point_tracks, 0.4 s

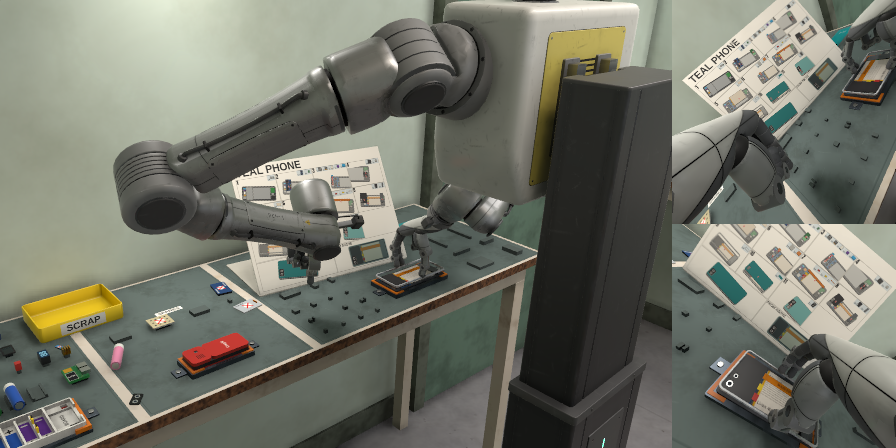R 177 101 1532, -4 93 37, -62 -31 72, 56, tips 13 15 134, 26 86 135, 7 89 135, -11 46 60. L -55 114 1333, -1 93 37, 25 36 -90, 0, tips 23 -48 87, 19 -52 135, 6 -47 80, -11 -43 72. Base. Camera 697, 2 -93 -37
0: (413.3, 218.3, 1.488)
1: (420.7, 271.1, 1.505)
2: (398.1, 259.7, 1.559)
3: (0.013, 0.015, 0.134)
4: (0.026, 0.086, 0.135)
5: (0.007, 0.089, 0.135)
6: (-0.011, 0.046, 0.060)
10: (308.5, 224.2, 1.288)
11: (309.5, 280.2, 1.324)
12: (307.5, 276.0, 1.342)
13: (0.023, -0.048, 0.087)
14: (0.019, -0.052, 0.135)
15: (0.006, -0.047, 0.080)
16: (-0.011, -0.043, 0.072)
base: (0.000, 0.000, 0.000)

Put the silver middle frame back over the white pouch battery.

0: (412.9, 220.1, 1.490)
1: (418.1, 271.7, 1.512)
2: (399.8, 262.3, 1.556)
3: (0.014, 0.026, 0.133)
4: (0.025, 0.081, 0.135)
5: (0.007, 0.086, 0.134)
6: (-0.011, 0.046, 0.061)
10: (308.4, 224.3, 1.289)
11: (309.5, 280.2, 1.324)
12: (307.5, 276.0, 1.342)
14: (0.018, -0.052, 0.135)
16: (-0.011, -0.044, 0.072)
